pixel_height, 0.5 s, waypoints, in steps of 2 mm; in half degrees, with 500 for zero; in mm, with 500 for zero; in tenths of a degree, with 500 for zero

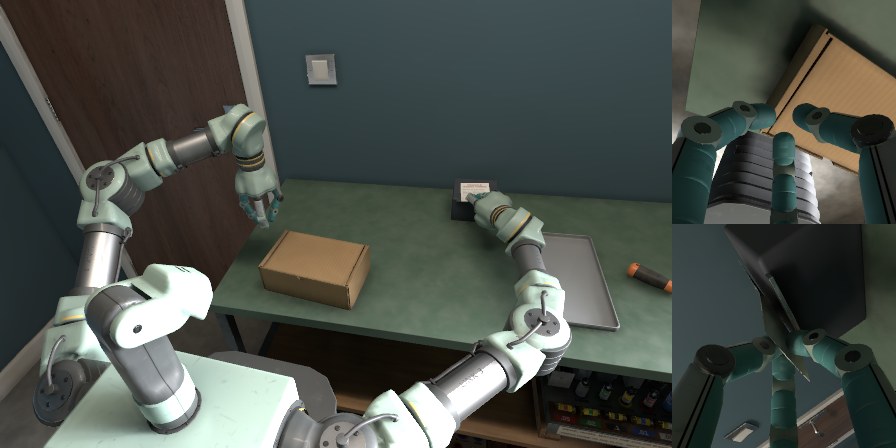R 317 667 933, -10 31 95, -85 47 -24, 1, tips 0 -7 147, 9 5 147, -7 4 147. L -222 596 813, 0 100 0, 78 0 62, 16, tips 0 16 146, 14 -8 146, -14 -8 146. Base. Camera 1580, -5 61 79, 100 9 0

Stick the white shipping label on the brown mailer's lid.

R479174490499500500499t500509496i489493493m511494493 L264219492500500500501t500500500i500500500m500500500 B500500500
